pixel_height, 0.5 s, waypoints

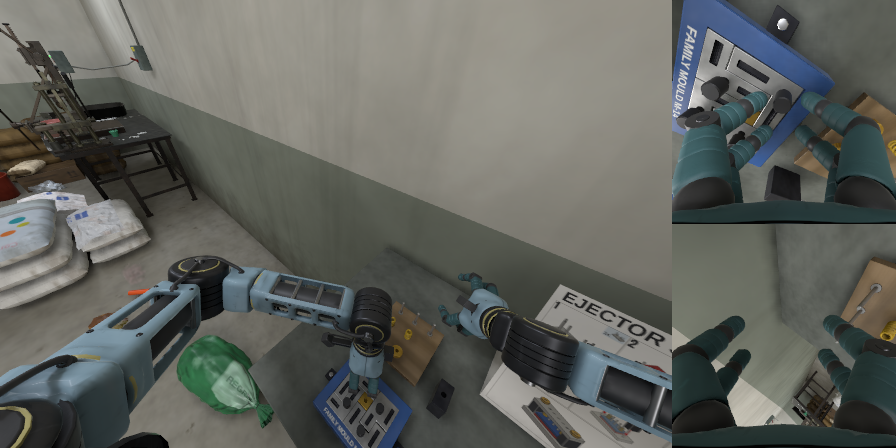R 285 454 298, 9 63 77, -52 69 -50, 70, tips 19 -43 131, 19 43 131, -19 43 131, -19 -43 131. L 62 571 183, 2 100 -7, 22 6 97, 29, tips 19 23 131, 19 -22 131, -19 -19 131, -19 19 131. Base. Camera 624, 0 62 78, 100 0 0

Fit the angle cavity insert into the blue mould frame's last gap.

R459297170500500500501t500500500i500500500m500500500r500500500 L364366089506499494503t500505500i500495500m500492500r500508501 B500500500
